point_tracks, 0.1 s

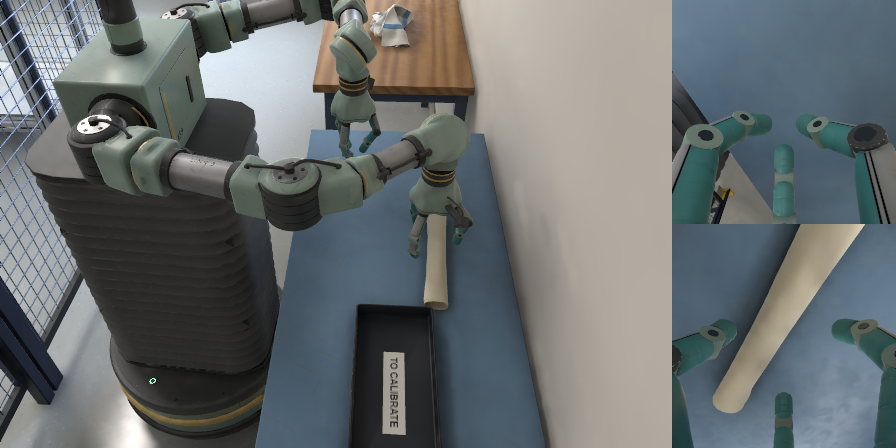R 186 24 1126, 2 72 69, -99 -8 11, 89, tips 0 -52 146, 45 26 147, -45 26 147. L 39 -172 1283, 2 72 69, 100 -8 5, 25, tips 0 20 147, 17 -10 146, -18 -10 146. Base. Camera 1661, -2 -72 -69
0: (435.2, 188.7, 1.043)
1: (456.7, 237.3, 1.120)
2: (401.3, 232.9, 1.132)
3: (0.000, -0.052, 0.146)
4: (0.045, 0.026, 0.147)
5: (-0.045, 0.026, 0.147)
10: (352.3, 100.5, 1.200)
11: (362.2, 146.0, 1.284)
12: (342.5, 147.4, 1.282)
13: (0.000, 0.020, 0.147)
14: (0.017, -0.010, 0.146)
15: (-0.018, -0.010, 0.146)
base: (0.000, 0.000, 0.000)

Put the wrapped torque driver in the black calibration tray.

0: (435.2, 193.4, 1.050)
1: (452.5, 241.1, 1.128)
2: (405.7, 237.3, 1.138)
3: (0.000, -0.042, 0.146)
4: (0.037, 0.021, 0.147)
5: (-0.037, 0.021, 0.147)
13: (0.000, 0.021, 0.146)
14: (0.018, -0.010, 0.146)
15: (-0.018, -0.010, 0.147)
